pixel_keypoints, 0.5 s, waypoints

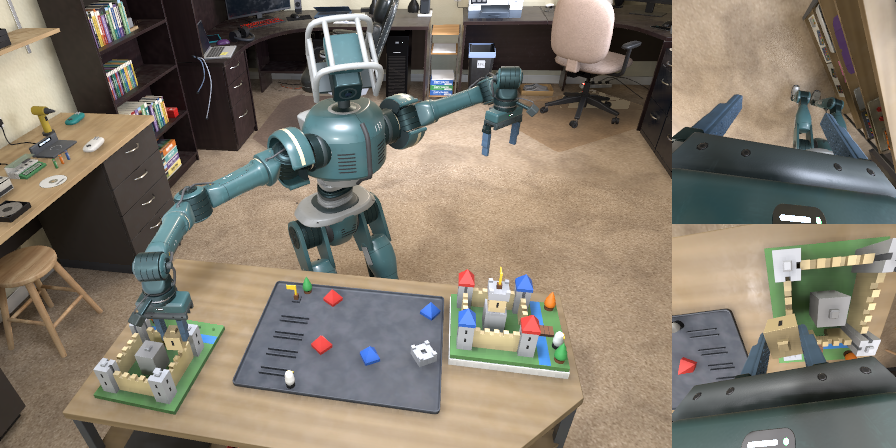R -380 261 1174, 5 82 57, -99 -1 11, 39. L 496 -238 1511, 6 82 57, -83 35 -42, 110. Base. Camera 1006, -5 -82 -57

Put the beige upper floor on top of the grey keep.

R293609516317667513299663516 L666326500646391500676373500 B500500500
